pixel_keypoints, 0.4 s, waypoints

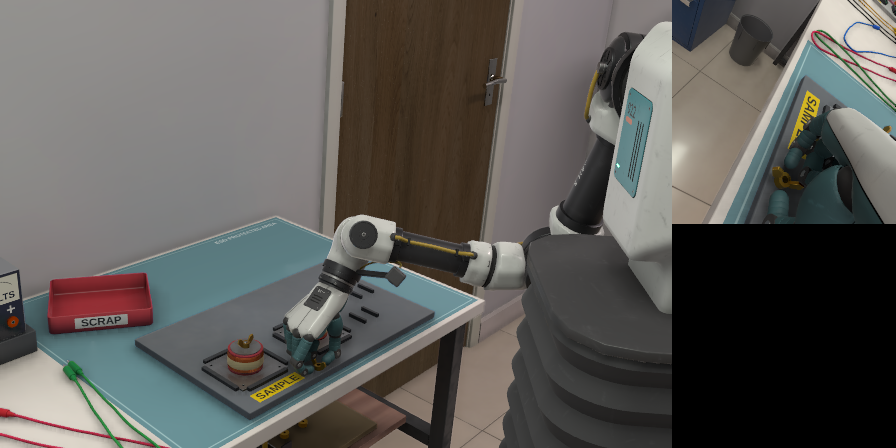R -32 237 1294, -2 93 36, -68 24 -69, 12, tips 18 28 106, 18 66 108, 6 43 74, -10 40 66, -21 39 60. Base. Camera 719, 5 -93 -38

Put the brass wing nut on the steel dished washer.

R481617500485712498475721502t500505500i501495500m500500500r500500500l500500500 B500500500
